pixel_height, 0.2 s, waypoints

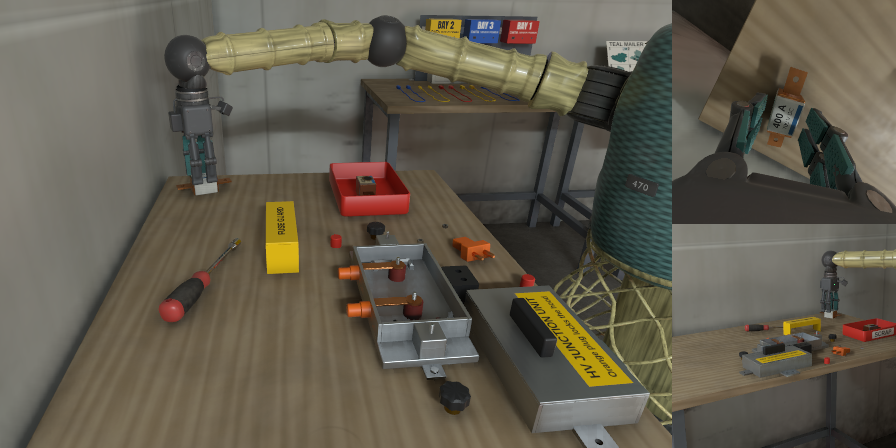R -284 361 983, 1 100 0, 44 -1 -90, 54. Base. Camera 409, 1 44 90, 100 -2 0

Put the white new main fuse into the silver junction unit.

R201177030500500500500 B500500500
